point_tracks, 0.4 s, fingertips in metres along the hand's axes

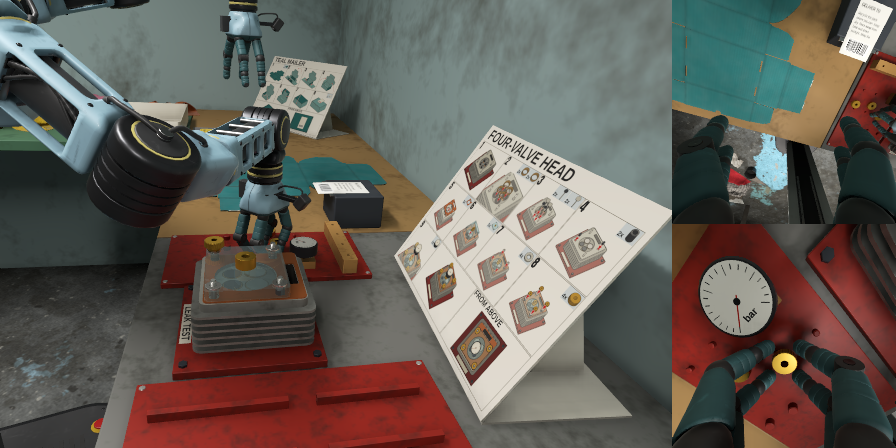R -129 48 865, -7 92 38, -51 30 -80, 18, tips 19 -17 131, 19 17 131, -19 17 131, -19 -17 131. L -205 -327 1068, -7 92 38, 48 37 -80, 112, tips 19 66 131, 19 -66 131, -19 -66 131, -19 66 131. Base. Camera 1213, 7 -92 -38
0: (263.8, 186.2, 0.819)
1: (269.6, 246.0, 0.880)
2: (256.4, 253.2, 0.850)
3 thumb: (0.019, -0.017, 0.131)
4 index: (0.019, 0.017, 0.131)
5 middle: (-0.019, 0.017, 0.131)
6 ring: (-0.019, -0.017, 0.131)
10: (242.4, 17.4, 1.022)
11: (252.9, 79.8, 1.016)
12: (233.4, 72.4, 1.121)
13 thumb: (0.019, 0.066, 0.131)
14 index: (0.019, -0.066, 0.131)
15 middle: (-0.019, -0.066, 0.131)
16 ring: (-0.019, 0.066, 0.131)
base: (0.000, 0.000, 0.000)

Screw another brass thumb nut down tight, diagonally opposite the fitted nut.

0: (263.8, 186.2, 0.819)
1: (266.7, 247.5, 0.873)
2: (259.4, 251.4, 0.857)
3 thumb: (0.019, -0.008, 0.131)
4 index: (0.019, 0.007, 0.131)
5 middle: (-0.019, 0.008, 0.131)
6 ring: (-0.019, -0.009, 0.131)
10: (242.4, 17.3, 1.022)
11: (252.8, 79.8, 1.016)
12: (233.3, 72.4, 1.120)
